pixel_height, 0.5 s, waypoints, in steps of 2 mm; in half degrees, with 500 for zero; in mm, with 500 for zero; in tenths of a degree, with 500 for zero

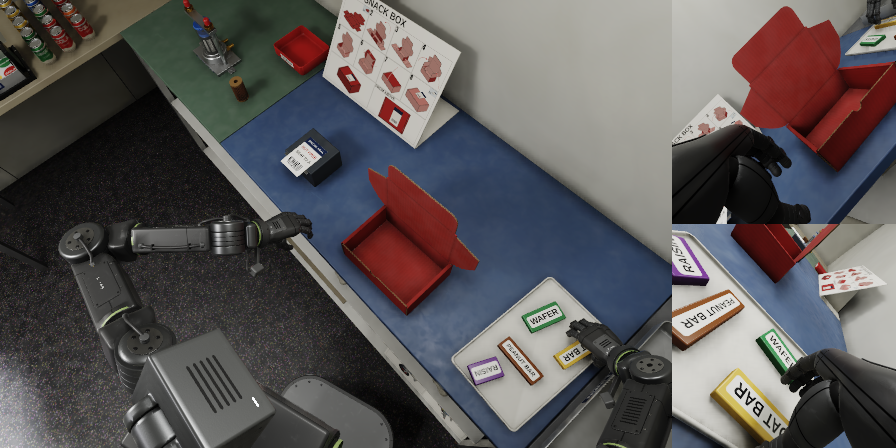R 424 1083 186, 12 99 7, -49 0 87, 65, tips 12 0 105, 18 78 105, 3 77 105, -11 78 102, -23 77 91. L -208 970 430, 15 98 9, -84 18 -51, 40, tips 13 -14 105, 18 -66 106, 3 -66 105, -11 -66 102, -23 -68 92. Base. Camera 1979, -11 90 43, 99 12 0

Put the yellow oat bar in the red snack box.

R574345434500502500484t500507500i500490500m500490500r500492500l500490501 L298239504t500500500i500500500m500500500l500500500 B500500500
